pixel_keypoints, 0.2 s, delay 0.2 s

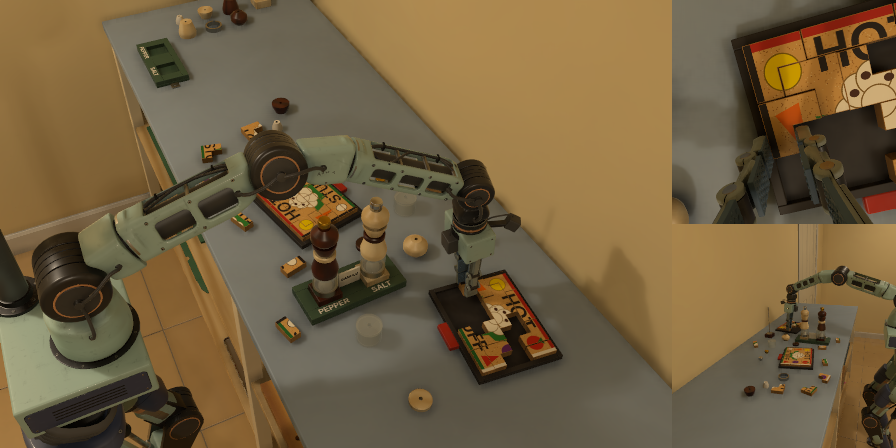R 266 117 1412, 11 66 74, 33 68 -65, 25. Base. Camera 1135, 0 -70 -72

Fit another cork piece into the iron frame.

R631529502624574500633595503 B500500500
